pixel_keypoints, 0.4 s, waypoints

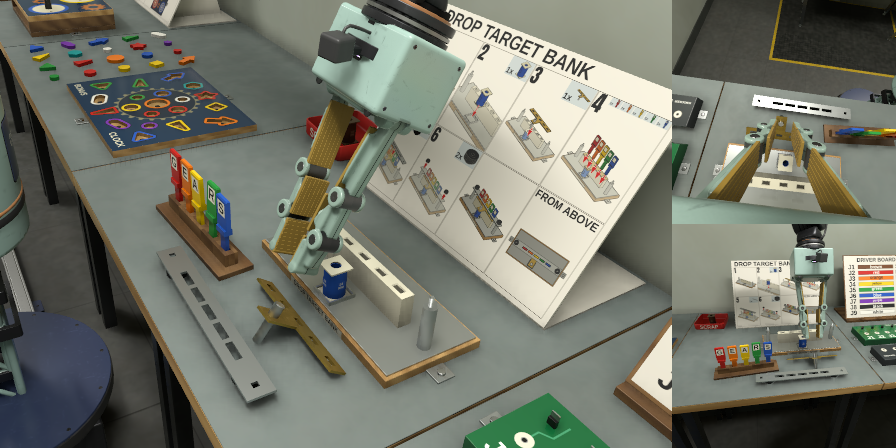R -38 20 691, -43 86 28, -52 -49 70, 30. Base. Camera 506, 6 -84 -54

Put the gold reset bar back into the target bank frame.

R509415514460576494439538494 B500500500
